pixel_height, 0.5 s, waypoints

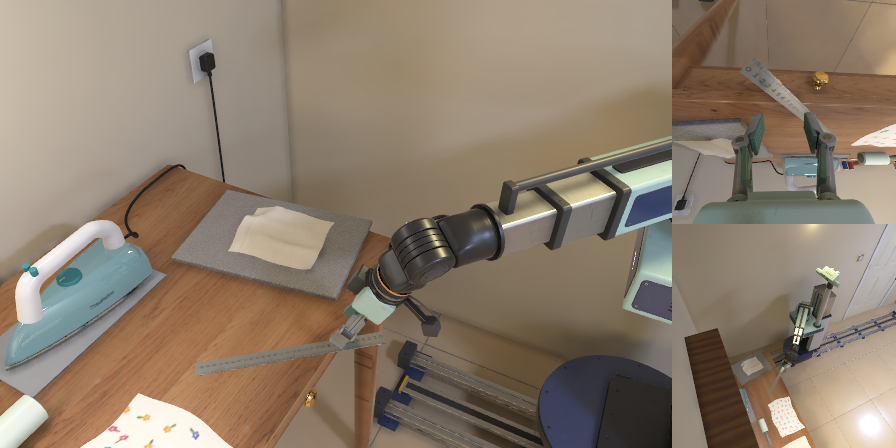R 17 733 645, -45 88 18, -38 0 -93, 51. Base. Camera 778, 0 63 78, 100 0 0

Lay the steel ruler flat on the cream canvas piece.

R375322046499433499491
